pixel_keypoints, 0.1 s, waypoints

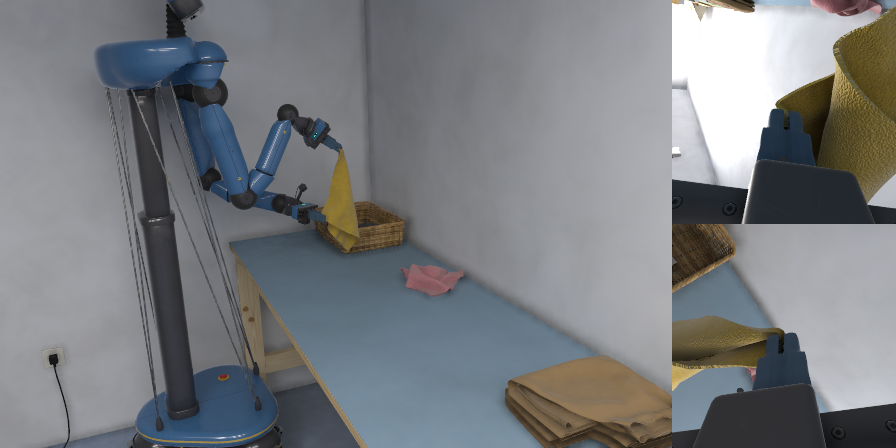R 6 -280 2154, 77 44 46, 61 -72 -34, 3. L -45 -22 2207, 76 26 -59, 64 -18 75, 3. Base. Camera 788, -5 -96 -28

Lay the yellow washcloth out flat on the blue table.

R475360499499387500502384500 L458472509481483507479484511 B500500500
